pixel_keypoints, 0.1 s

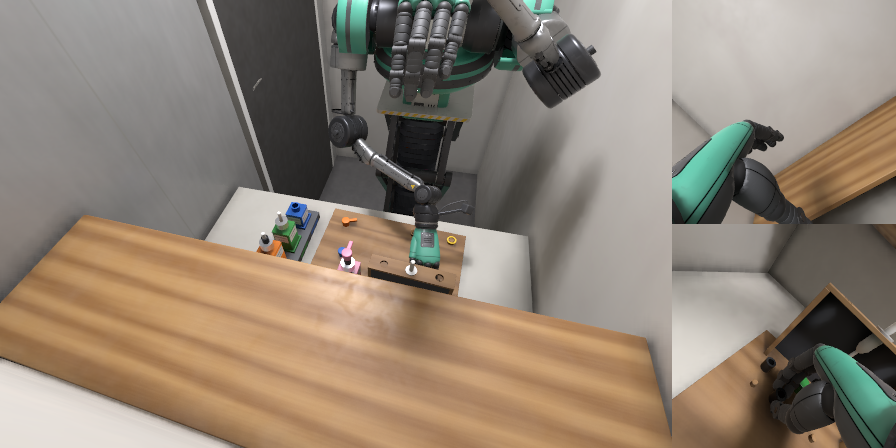R 251 141 920, 5 76 64, -14 64 -75, 10, tips 15 34 124, 23 60 126, 6 58 125, -10 40 62, -21 39 56. L 88 -172 420, -7 91 40, 28 -36 89, 96, tips 15 12 123, 21 -106 124, 4 -106 125, -13 -107 122, -28 -104 102. Base. Camera 855, -8 -62 -78

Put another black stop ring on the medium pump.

R597525490590568487590576495t501507498i499496499m500497499r500500497l500500499 L585131500
